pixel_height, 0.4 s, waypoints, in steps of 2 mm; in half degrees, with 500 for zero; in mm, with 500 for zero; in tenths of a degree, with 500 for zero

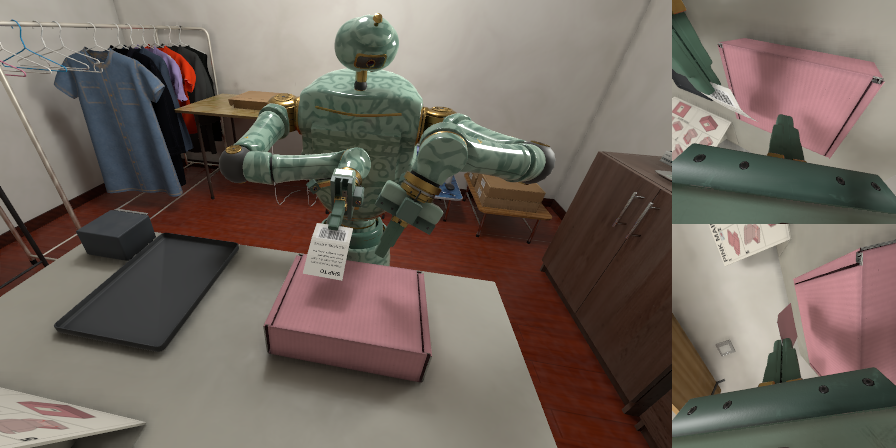R 9 337 516, -20 27 -94, 6 96 27, 0. L 102 350 460, -42 89 -20, 89 35 -30, 0. Base. Camera 1266, 2 54 84, 100 -4 0

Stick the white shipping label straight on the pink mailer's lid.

R333225465 L381249458500500500500 B522527513
